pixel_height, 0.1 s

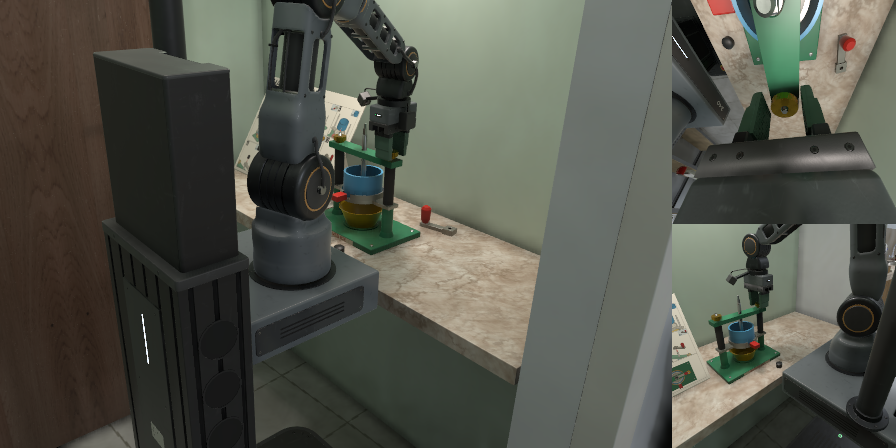R 127 376 1255, 0 100 1, 69 -1 72, 39. Base. Camera 591, 1 40 92, 100 -2 0

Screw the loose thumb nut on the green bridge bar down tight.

R390150216500448500500 B500500500
